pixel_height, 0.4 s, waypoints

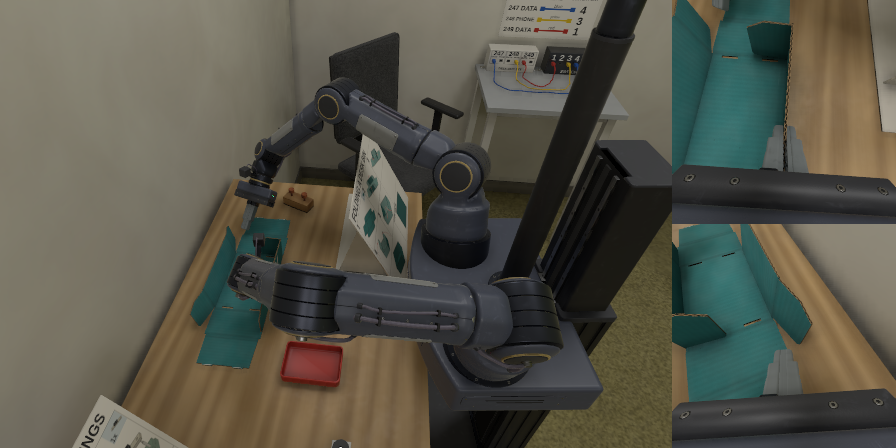R -262 869 952, -31 70 -65, -91 -1 42, 0. L -165 848 716, 5 81 59, 99 2 -11, 2. Base. Camera 904, 0 67 74, 100 0 0

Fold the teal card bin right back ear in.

R221231023490518506500 L269283054500500500498
